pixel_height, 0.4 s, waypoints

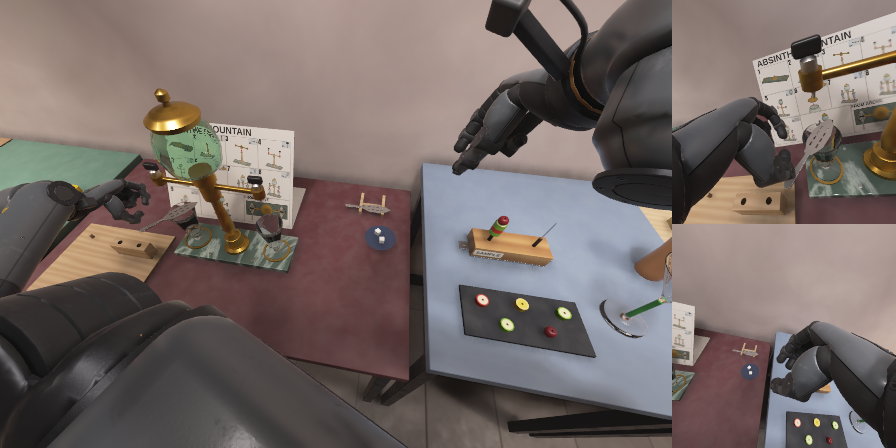R 167 212 285, -29 95 13, 45 1 89, 24, tips 17 26 124, 25 67 125, 6 67 125, -13 41 67. L -486 508 457, 32 93 18, 15 14 -98, 8, tips 17 -28 107, 25 -62 108, 6 -44 74, -13 -41 66. Camera 690, 0 78 63, 100 0 0

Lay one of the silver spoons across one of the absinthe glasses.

R465154478500500500499t500499500i500500500m500500500r500500499 L136207190516549507501t500500501i500498500m500500501r500500501
